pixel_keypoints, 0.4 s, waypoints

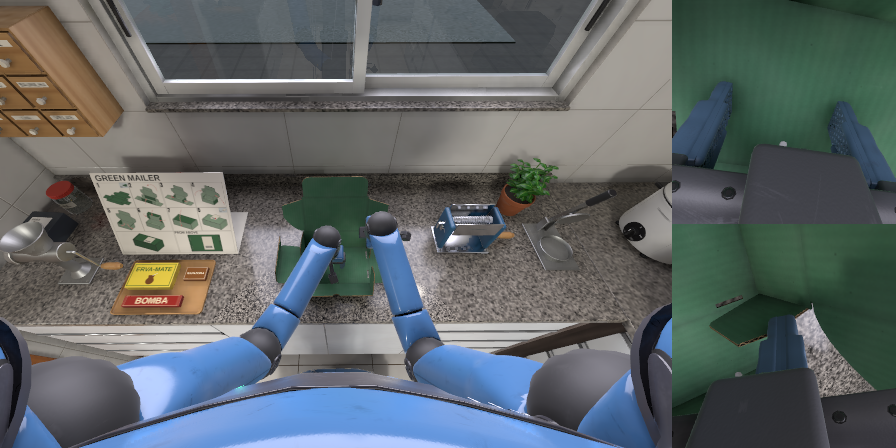R 117 42 886, 0 17 99, -1 -99 17, 0. L -25 141 916, 0 45 90, 100 -1 1, 80. Base. Head -1 56. Camera 850, 0 -57 -82

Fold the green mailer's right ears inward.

R538522508533534505533522507 L490541492504558493479558493 B500500500
